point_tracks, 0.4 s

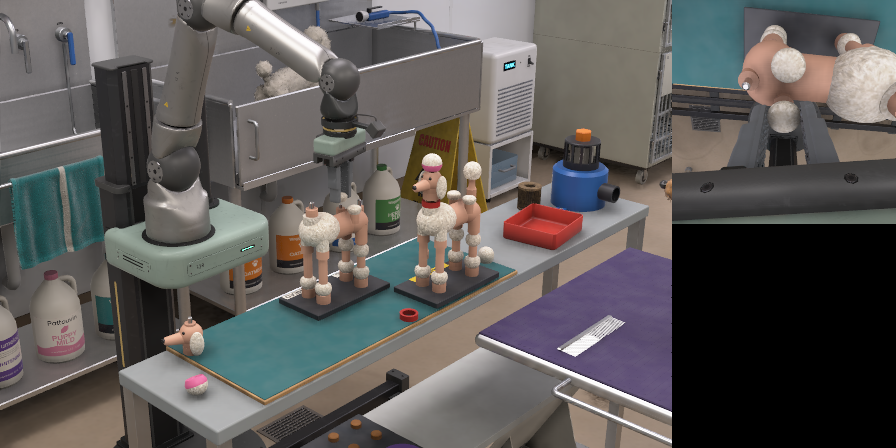R 9 -58 1911, 1 93 37, -56 31 -76, 26. Base. Camera 867, -1 -93 -37
0: (338.8, 132.5, 1.866)
1: (346.1, 189.1, 1.929)
2: (332.8, 196.0, 1.894)
base: (0.000, 0.000, 0.000)

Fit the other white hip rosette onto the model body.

0: (338.9, 139.9, 1.872)
1: (344.4, 197.1, 1.930)
2: (334.6, 202.3, 1.904)
